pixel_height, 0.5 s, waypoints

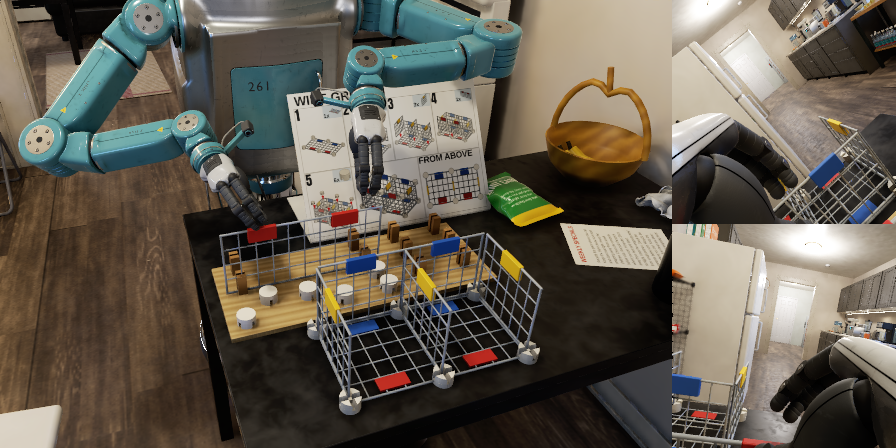R -126 523 828, 62 69 -37, -1 -46 -89, 30, tips 15 24 124, 21 69 125, 4 70 125. L 49 480 865, -2 93 -38, -17 37 91, 30, tips 15 -24 124, 21 -69 125, 4 -70 125. Camera 681, 0 54 84, 100 0 0

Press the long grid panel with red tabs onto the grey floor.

R259217158500500500499t500500500i500500500m500500500 L344200161494478509499t500501500i500500500m500500500
